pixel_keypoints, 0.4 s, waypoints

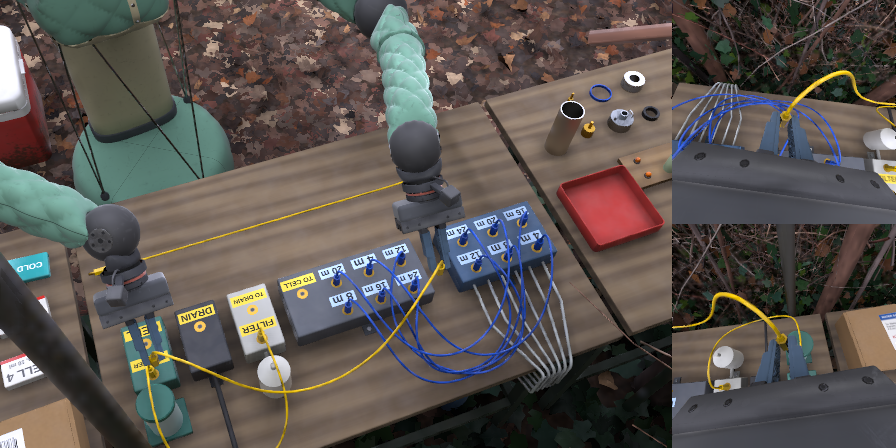R -294 209 1122, 24 94 25, -91 31 -28, 13. L 179 67 1220, 23 94 25, -96 26 -11, 13. Camera 1305, 2 -53 -85

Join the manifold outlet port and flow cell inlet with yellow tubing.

R288603529317703518305709523 L530494511540594504551589504
